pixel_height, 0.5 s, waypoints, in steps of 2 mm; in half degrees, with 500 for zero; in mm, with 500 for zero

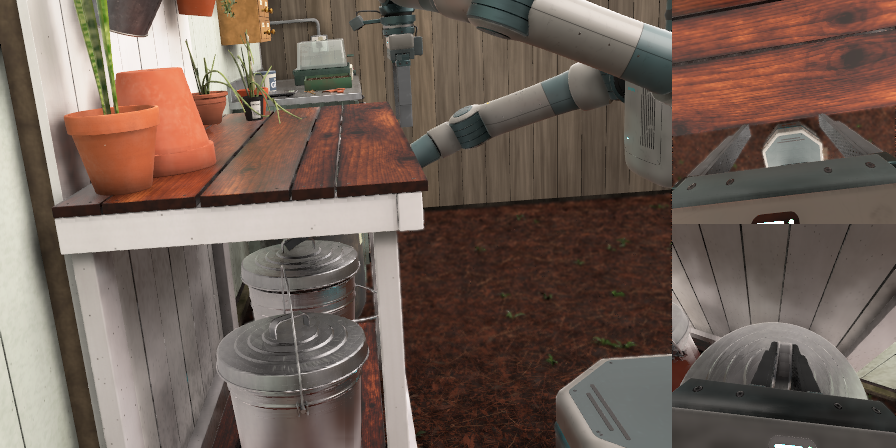R -176 568 1934, -85 50 -17, -19 0 98, 25. L 126 189 1505, 0 100 0, 2 0 100, 128. Camera 976, -2 26 97, 100 8 0

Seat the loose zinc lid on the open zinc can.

R288246200500499500476 L403116394
